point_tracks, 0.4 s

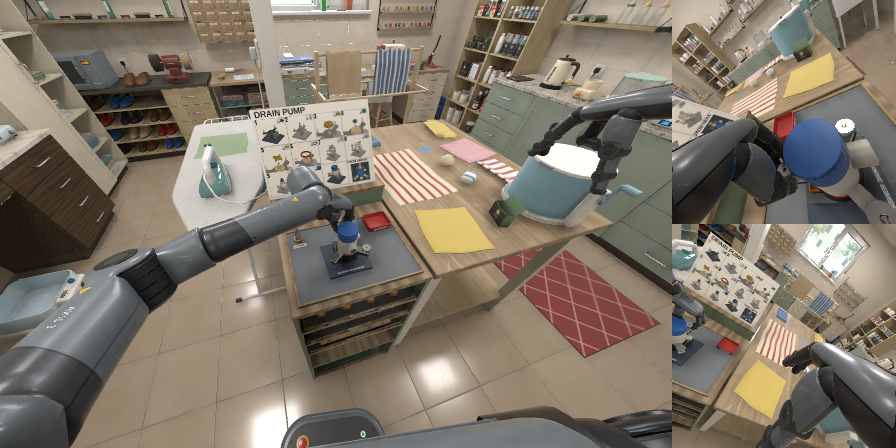R 392 -99 380, 0 70 71, -11 -71 70, 96, tips 17 -13 122, 29 106 123, 6 107 125, -13 40 67. L 15 6 706, -1 70 71, -76 46 -46, 16, tips 18 -31 123, 25 -64 125, 6 -62 124, -14 -43 56. Base. Head -6 46. Camera 619, 0 -70 -71
0: (633.5, 83.4, 0.294)
1: (597.9, 184.7, 0.339)
2: (540.5, 148.2, 0.420)
3: (0.017, -0.013, 0.122)
4: (0.029, 0.106, 0.123)
5: (0.006, 0.107, 0.125)
6: (-0.013, 0.040, 0.067)
10: (340.8, 194.8, 0.621)
11: (335.5, 227.7, 0.698)
12: (344.1, 222.4, 0.715)
13: (0.018, -0.031, 0.123)
14: (0.025, -0.064, 0.125)
15: (0.006, -0.062, 0.124)
16: (-0.014, -0.043, 0.056)
base: (0.000, 0.000, 0.000)
head: (-0.111, 0.794)

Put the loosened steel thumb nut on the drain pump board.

0: (633.6, 83.4, 0.294)
1: (598.0, 184.7, 0.339)
2: (540.5, 148.2, 0.420)
10: (336.0, 189.5, 0.601)
11: (333.3, 222.9, 0.681)
12: (338.1, 219.5, 0.691)
13: (0.019, -0.039, 0.121)
14: (0.025, -0.059, 0.123)
15: (0.006, -0.059, 0.122)
16: (-0.013, -0.043, 0.056)
head: (-0.113, 0.794)
